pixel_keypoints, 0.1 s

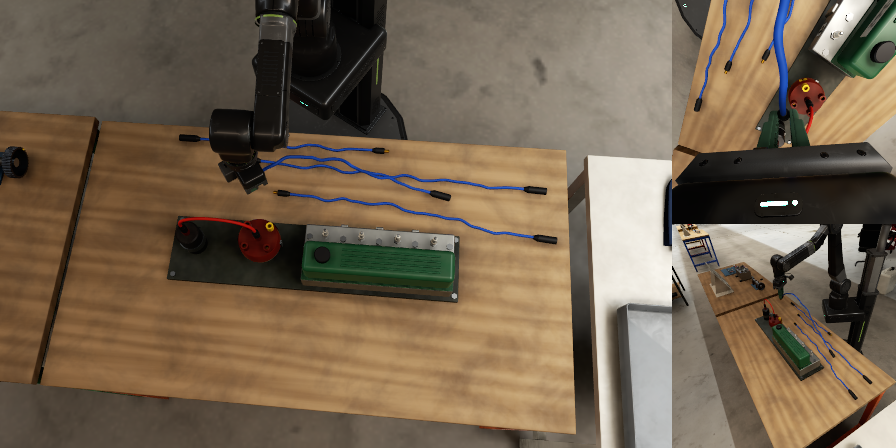R -181 -89 1266, 1 33 94, 51 81 -29, 14. Base. Camera 1434, -4 -32 -95

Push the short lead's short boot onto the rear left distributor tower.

R397441471410465473415475477 B500500500
